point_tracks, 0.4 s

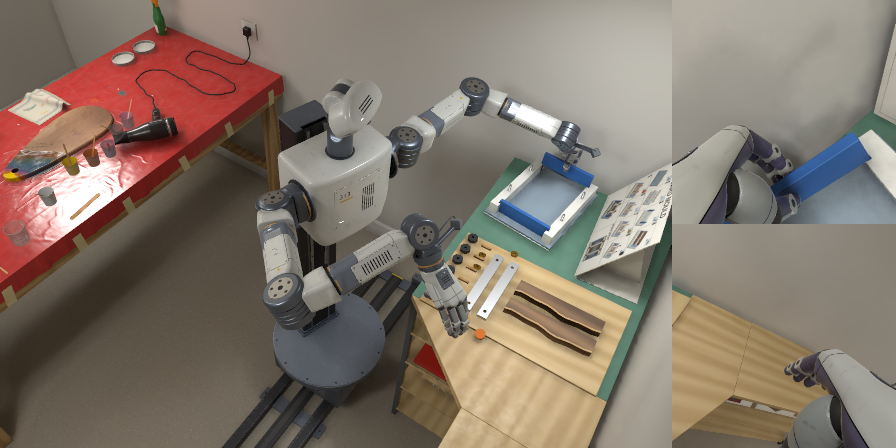R 255 202 1352, -1 67 74, 61 59 -53, 96, tips 15 -12 123, 21 106 124, 4 106 125, -13 107 122, -28 104 102. L 811 -199 2021, 0 67 74, -68 54 -49, 7, tips 16 -35 124, 23 -57 125, 7 -57 125, -10 -43 56, -22 -42 51. Base. Camera 2296, 1 -67 -74
0: (452.4, 278.7, 1.263)
1: (427.2, 293.2, 1.383)
2: (462.2, 326.6, 1.321)
3: (0.015, -0.012, 0.123)
4: (0.021, 0.106, 0.124)
5: (0.004, 0.106, 0.125)
6: (-0.013, 0.107, 0.122)
7: (-0.028, 0.104, 0.102)
10: (577.7, 139.2, 1.932)
11: (565.2, 167.9, 2.015)
12: (569.0, 164.0, 2.028)
13: (0.016, -0.035, 0.124)
14: (0.023, -0.057, 0.125)
15: (0.007, -0.057, 0.125)
16: (-0.010, -0.043, 0.056)
17: (-0.022, -0.042, 0.051)
base: (0.000, 0.000, 0.000)

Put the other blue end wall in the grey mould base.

0: (452.3, 278.8, 1.263)
1: (427.1, 293.3, 1.382)
2: (462.1, 326.7, 1.321)
10: (577.5, 139.6, 1.934)
11: (565.5, 167.8, 2.018)
12: (568.3, 165.0, 2.028)
13: (0.018, -0.049, 0.119)
14: (0.022, -0.048, 0.122)
15: (0.006, -0.052, 0.122)
17: (-0.021, -0.041, 0.051)
